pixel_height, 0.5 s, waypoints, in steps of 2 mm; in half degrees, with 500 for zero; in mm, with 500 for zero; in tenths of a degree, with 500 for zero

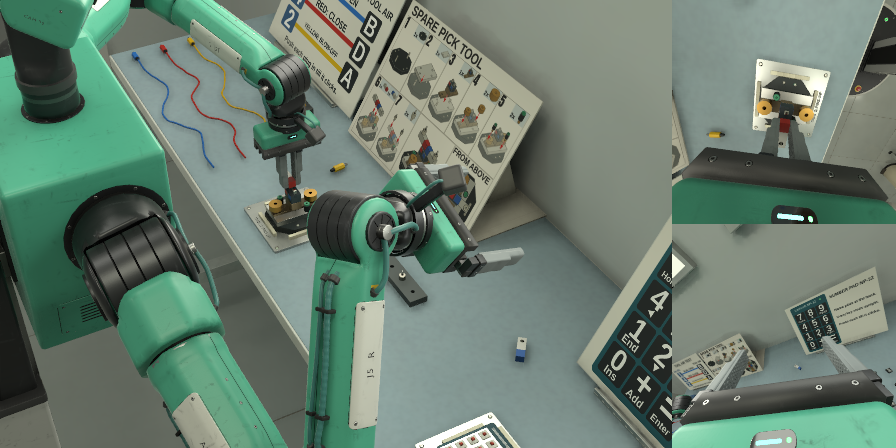R 151 765 933, 72 40 57, 46 34 -82, 110. L -110 1156 1524, 0 100 -1, -90 0 -43, 14. Base. Camera 2125, -1 64 77, 100 2 0

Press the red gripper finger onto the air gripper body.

R483214680 L289179483500499500487 B500500500
